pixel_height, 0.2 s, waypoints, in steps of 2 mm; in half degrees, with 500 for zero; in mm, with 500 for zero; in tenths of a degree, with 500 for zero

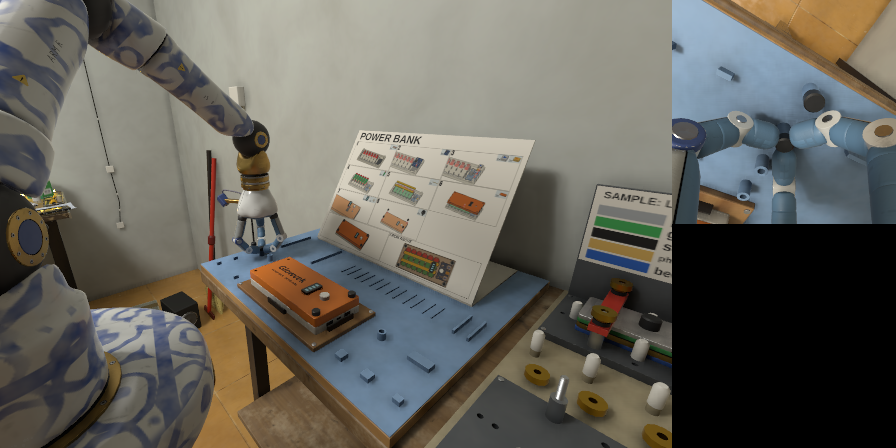R -173 306 683, 0 100 0, 76 0 66, 10, tips 0 -13 133, 12 7 133, -12 7 133. Base. Camera 1184, 0 33 94, 100 1 0

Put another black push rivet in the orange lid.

R261250439500500500498t500500499i499499498m501500498 B500500500
